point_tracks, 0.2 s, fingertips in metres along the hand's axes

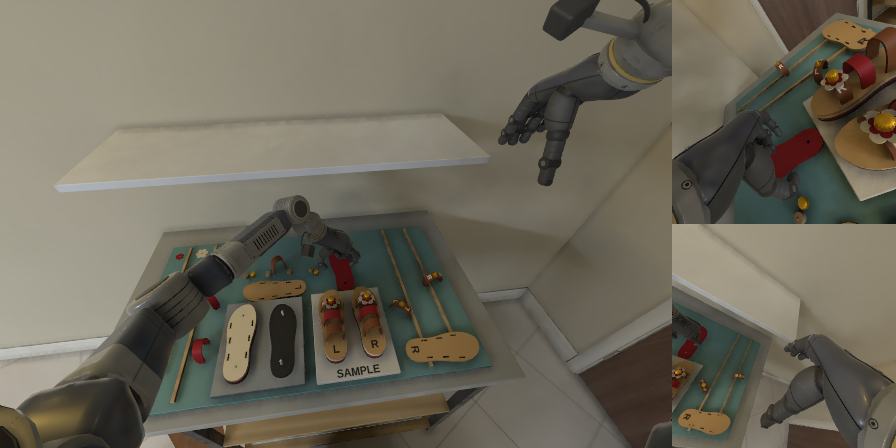R 279 -102 386, 0 73 68, 5 -68 73, 96, tips 15 -12 123, 21 106 124, 4 106 125, -13 107 122, -28 104 102. L 7 121 758, -1 75 66, -99 10 -13, 41, tips 15 -9 117, 15 -85 118, 6 -43 75, -10 -41 66, -22 -39 60. Base. Camera 669, 0 -73 -68
0: (574.7, 59.6, 0.304)
1: (545.1, 175.3, 0.344)
2: (507.1, 136.6, 0.428)
3 thumb: (0.015, -0.012, 0.123)
4 index: (0.021, 0.106, 0.124)
5 middle: (0.004, 0.106, 0.125)
6 ring: (-0.013, 0.107, 0.122)
7 little: (-0.028, 0.104, 0.102)
10: (338.2, 235.0, 0.679)
11: (327.0, 265.9, 0.754)
12: (347.6, 263.4, 0.762)
13 thumb: (0.015, -0.009, 0.117)
14 index: (0.015, -0.085, 0.118)
15 middle: (0.006, -0.043, 0.075)
16 ring: (-0.010, -0.041, 0.066)
17 little: (-0.022, -0.039, 0.060)
base: (0.000, 0.000, 0.000)

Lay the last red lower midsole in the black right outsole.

0: (574.9, 59.7, 0.304)
1: (545.2, 175.3, 0.344)
2: (507.3, 136.7, 0.428)
10: (341.9, 234.3, 0.701)
11: (331.0, 264.1, 0.778)
12: (350.9, 261.4, 0.786)
13 thumb: (0.015, -0.008, 0.117)
14 index: (0.015, -0.085, 0.117)
15 middle: (0.006, -0.043, 0.074)
17 little: (-0.021, -0.039, 0.059)
